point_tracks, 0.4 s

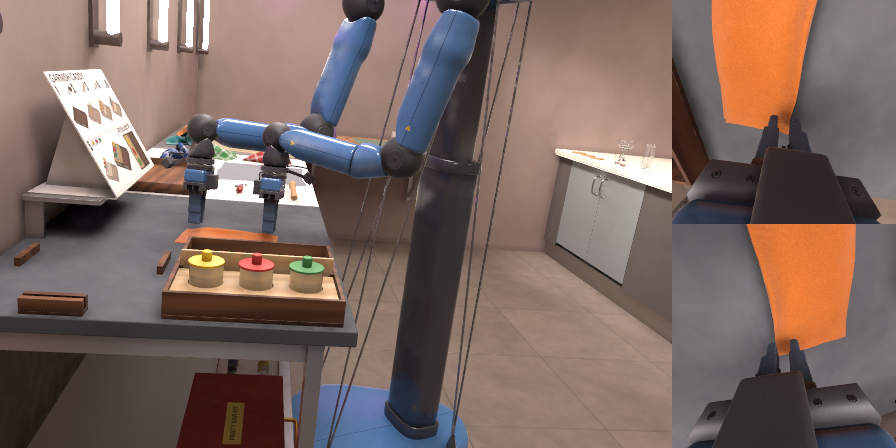R -353 -15 1465, -11 99 12, -6 11 -99, 18. L -168 7 1459, -11 99 12, 5 -12 99, 18. Base. Camera 1286, 10 -96 -26
0: (198.6, 169.7, 1.451)
1: (197.1, 216.4, 1.484)
2: (192.7, 218.0, 1.446)
10: (272.7, 178.2, 1.444)
11: (269.2, 224.9, 1.477)
12: (266.7, 226.7, 1.440)
base: (0.000, 0.000, 0.000)

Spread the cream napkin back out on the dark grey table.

0: (197.8, 155.3, 1.437)
1: (196.5, 202.5, 1.473)
2: (192.2, 204.1, 1.435)
10: (274.0, 163.8, 1.431)
11: (270.8, 211.0, 1.468)
12: (268.5, 212.8, 1.430)
